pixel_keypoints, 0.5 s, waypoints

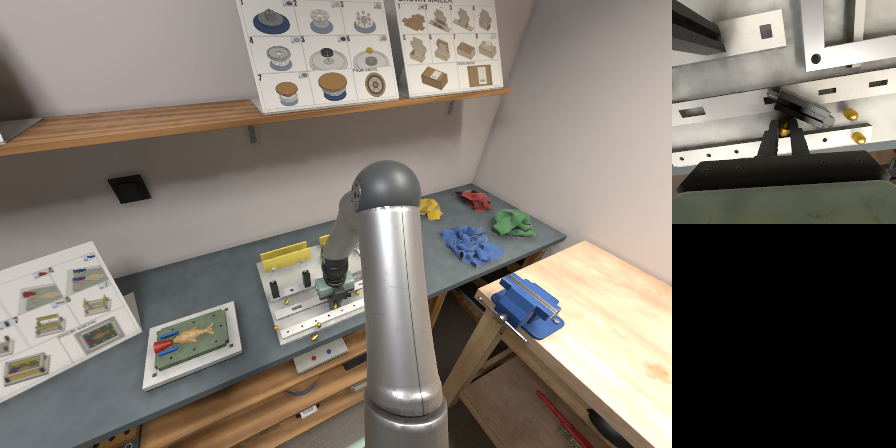R -3 260 853, 0 80 60, 94 -21 28, 15. Base. Camera 1604, 0 -80 -60

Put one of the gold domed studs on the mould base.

R486558474483600479491597474 B500500500
